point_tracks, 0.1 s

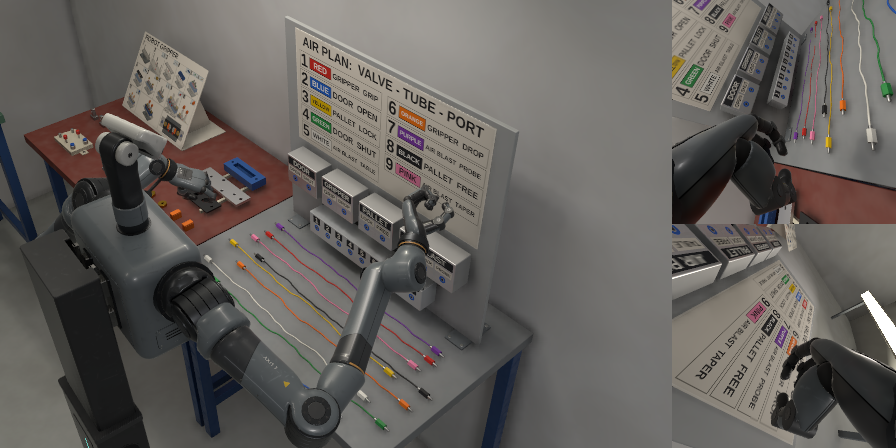R 234 -55 1632, 80 -53 28, -60 -61 52, 8, tips 18 29 108, 26 64 109, 6 44 75, -13 40 67. L -392 -73 2177, 14 47 87, -99 1 15, 8, tips 17 -29 108, 26 -64 108, 6 -44 75, -13 -40 67. Base. Camera 1485, 0 -77 -63
0: (399.8, 227.1, 1.598)
1: (446.4, 201.6, 1.624)
2: (437.8, 193.9, 1.639)
3: (0.018, 0.029, 0.108)
4: (0.026, 0.064, 0.109)
5: (0.006, 0.044, 0.075)
6: (-0.013, 0.040, 0.067)
10: (188.1, 176.7, 2.072)
11: (196.1, 198.2, 2.179)
12: (205.4, 198.0, 2.175)
13: (0.017, -0.029, 0.108)
14: (0.026, -0.064, 0.108)
15: (0.006, -0.044, 0.075)
16: (-0.013, -0.040, 0.067)
base: (0.000, 0.000, 0.000)

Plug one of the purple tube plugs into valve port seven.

0: (401.3, 235.8, 1.581)
1: (447.5, 229.6, 1.637)
2: (441.6, 218.8, 1.647)
3: (0.017, 0.029, 0.107)
4: (0.025, 0.063, 0.109)
10: (188.0, 176.7, 2.072)
11: (196.0, 198.1, 2.179)
12: (205.3, 198.0, 2.175)
14: (0.025, -0.064, 0.109)
